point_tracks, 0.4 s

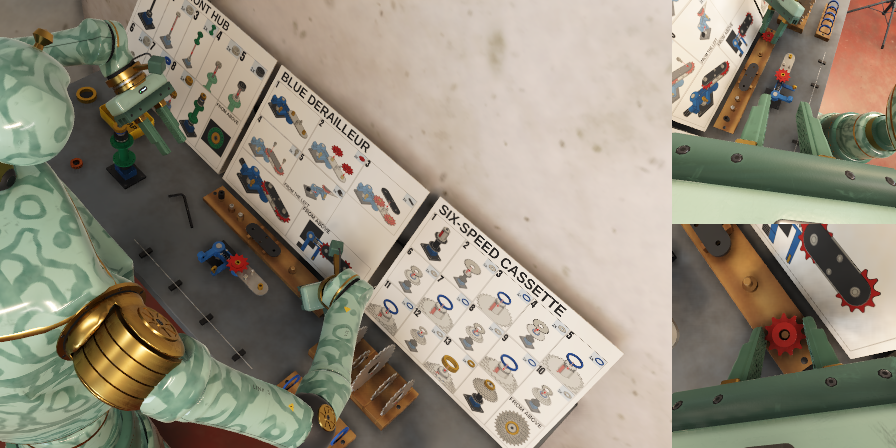R -40 135 1501, -29 5 95, 93 -19 30, 42. L -302 -149 1351, 50 79 35, -58 61 -54, 30. Base. Camera 1314, 14 -58 -80
0: (332.6, 291.9, 1.387)
1: (300.9, 293.0, 1.492)
2: (329.9, 286.2, 1.510)
10: (131.3, 85.3, 1.308)
11: (160.8, 149.0, 1.337)
12: (179.8, 134.1, 1.365)
base: (0.000, 0.000, 0.000)

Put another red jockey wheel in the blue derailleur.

0: (332.8, 284.4, 1.364)
1: (303.1, 285.5, 1.471)
2: (327.9, 279.7, 1.487)
